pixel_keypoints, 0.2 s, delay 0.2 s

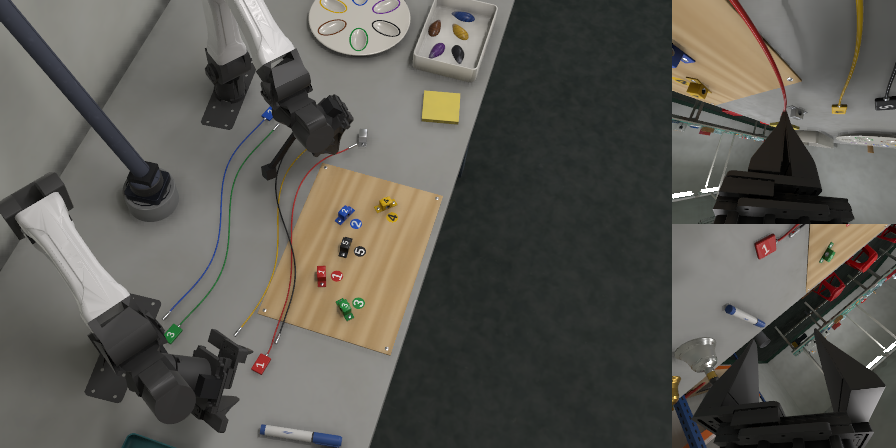R -151 234 1273, 77 21 60, 28 -96 -2, 75. L -6 -143 1600, 60 18 78, -41 -77 50, 0. Camera 1340, -1 -52 -86

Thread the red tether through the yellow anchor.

L458340494501375486502387485
